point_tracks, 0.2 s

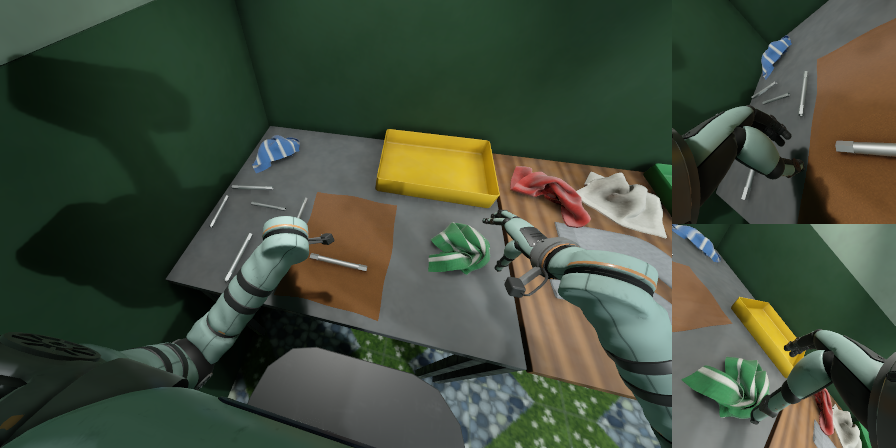R 325 39 502, 2 32 95, -1 -95 32, 81, tips 13 -10 103, 18 89 104, 3 90 105. L -114 60 612, 4 59 81, 48 70 -53, 32, tips 12 -17 105, 18 -61 105, 3 -61 106. Base. Head 14 49. Camera 1381, -3 -58 -81
0: (537.7, 223.7, 0.388)
1: (498.4, 266.7, 0.486)
2: (488.0, 219.0, 0.518)
3: (0.013, -0.010, 0.103)
4: (0.018, 0.089, 0.104)
5: (0.003, 0.090, 0.105)
10: (278.9, 218.0, 0.515)
11: (293.6, 254.8, 0.599)
12: (285.8, 239.3, 0.626)
13: (0.012, -0.017, 0.105)
14: (0.018, -0.061, 0.105)
15: (0.003, -0.061, 0.106)
base: (0.000, 0.000, 0.000)
head: (0.250, 0.848)

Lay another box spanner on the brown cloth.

0: (537.7, 223.7, 0.388)
1: (498.5, 266.7, 0.486)
2: (488.1, 219.0, 0.518)
10: (268.9, 216.9, 0.515)
11: (285.9, 253.1, 0.600)
12: (275.8, 239.0, 0.625)
13: (0.013, -0.018, 0.105)
head: (0.248, 0.848)
